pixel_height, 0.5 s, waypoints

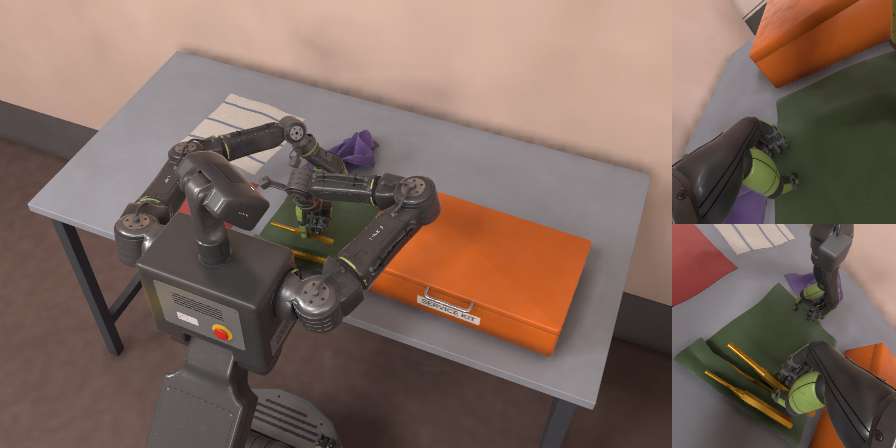R -109 1490 1329, -9 96 -28, 29 29 91, 10, tips 16 34 125, 22 60 127, 5 58 125, -13 56 121, -27 53 109. L -54 1545 1531, -5 100 -5, -100 -5 8, 36, tips 15 -21 125, 21 -72 125, 4 -72 126, -12 -72 121, -28 -75 109. Base. Camera 1562, -2 74 67, 100 2 0

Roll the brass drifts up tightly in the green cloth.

R302238065491497503490t501522491i498484494m500494497r500498499l500500499 L328190016500500500501t500500500i500501500m500499501r500500500l500500500 B500500500
